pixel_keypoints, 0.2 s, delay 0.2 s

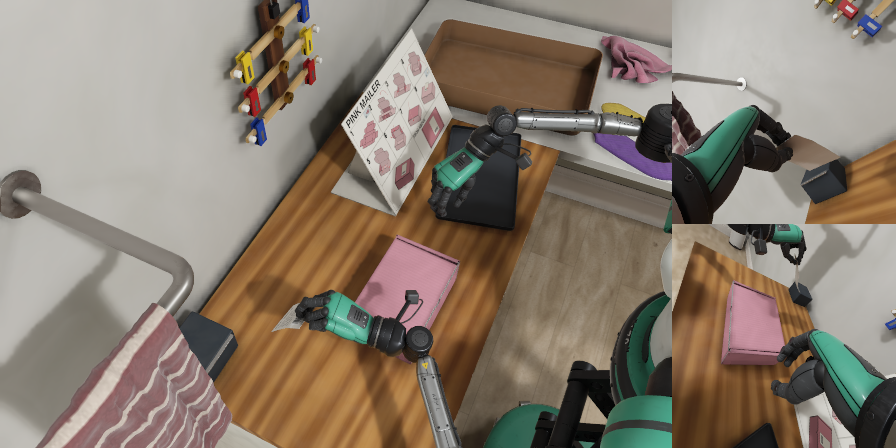R 257 -40 1324, -4 66 75, -86 36 -36, 30, tips 15 24 124, 24 69 125, 7 69 125, -10 40 66, -21 39 60. L -59 171 1124, -81 19 56, 51 70 49, 0, tips 15 -40 123, 24 -50 125, 6 -52 125, -10 -43 56, -22 -41 51. Base. Camera 1195, -4 -62 -79

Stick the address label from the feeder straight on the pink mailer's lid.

R622414500621465501602479499t500501500i500500500m500500500r500500499l500500500 L569588520515598514511588512t502490497i498506498m500505498r500500500l501500500 B500500500
